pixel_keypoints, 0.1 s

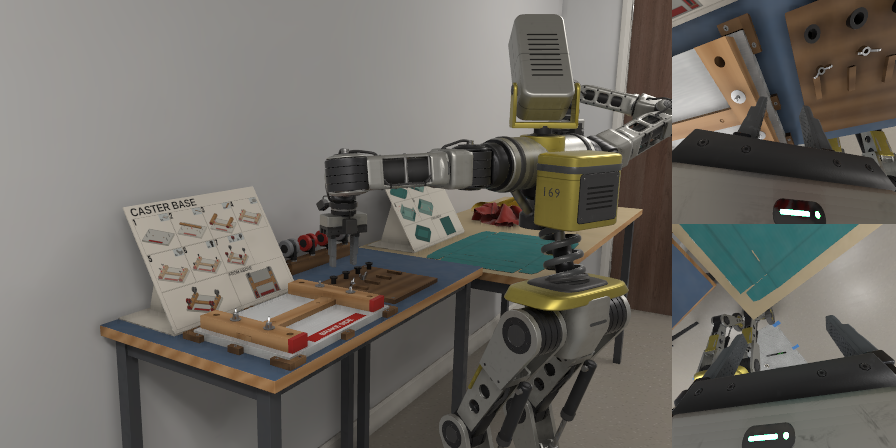R 692 -196 1975, 0 98 19, 84 -10 53, 110. L 18 93 1641, -1 98 18, 90 -8 43, 46. Base. Camera 506, 0 -98 -19

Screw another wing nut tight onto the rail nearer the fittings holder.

R728343500 L516484534526548536505553532 B500500500
